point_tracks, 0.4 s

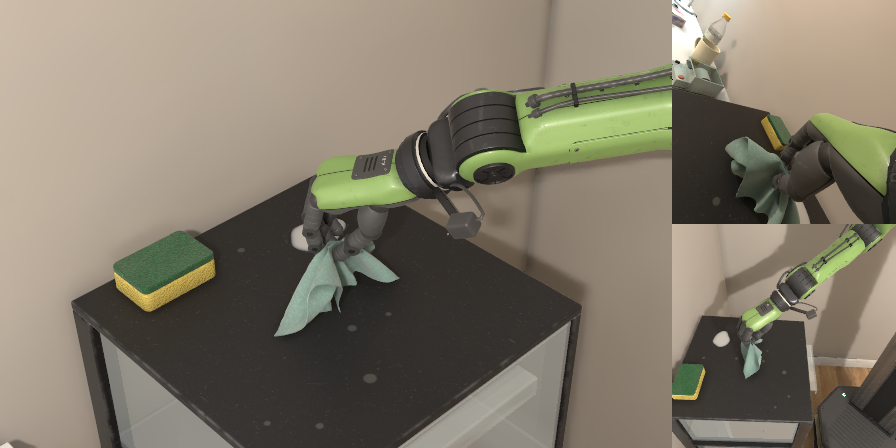R -3 24 1153, -20 62 76, -96 -28 -2, 0, tips 16 39 124, 21 56 125, 3 49 126, -12 47 122. Camera 768, -2 -81 -58
0: (356.6, 169.7, 1.063)
1: (341.0, 249.3, 1.154)
2: (322.4, 243.9, 1.153)
3: (0.016, 0.039, 0.124)
4: (0.021, 0.056, 0.125)
5: (0.003, 0.049, 0.126)
6: (-0.012, 0.047, 0.122)

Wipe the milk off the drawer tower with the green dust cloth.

0: (347.0, 171.5, 1.077)
1: (331.0, 250.5, 1.167)
2: (312.7, 244.8, 1.167)
3: (0.016, 0.047, 0.121)
4: (0.021, 0.052, 0.123)
5: (0.004, 0.043, 0.123)
6: (-0.012, 0.048, 0.122)
